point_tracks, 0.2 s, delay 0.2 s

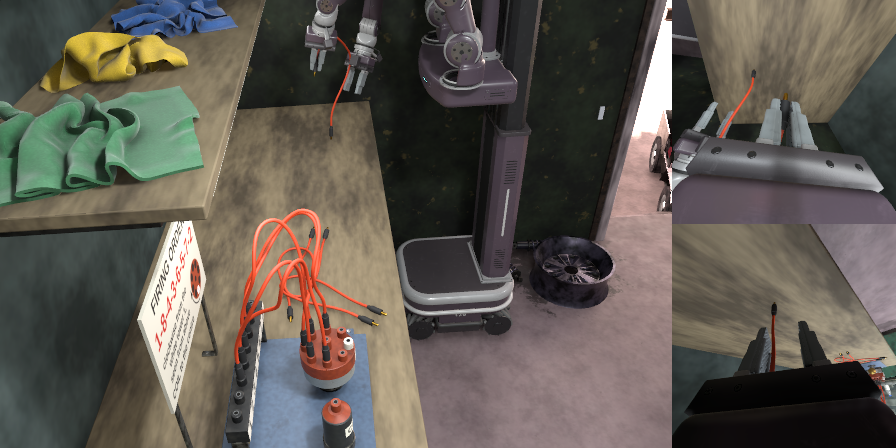R 60 -487 2109, -27 93 23, 80 35 -48, 40. L -65 -515 1894, -18 66 73, -98 -11 -15, 14. Base. Camera 1831, -6 -81 -58
0: (360.9, 54.8, 2.082)
1: (344.8, 86.1, 2.124)
2: (358.4, 90.1, 2.095)
10: (321.2, 31.0, 1.807)
11: (309.9, 63.5, 1.892)
12: (320.1, 65.0, 1.897)
base: (0.000, 0.000, 0.000)

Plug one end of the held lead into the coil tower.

0: (364.1, 61.4, 2.119)
1: (342.4, 89.6, 2.170)
2: (362.2, 96.6, 2.111)
10: (321.1, 30.9, 1.807)
11: (311.9, 63.7, 1.893)
12: (318.0, 64.6, 1.896)
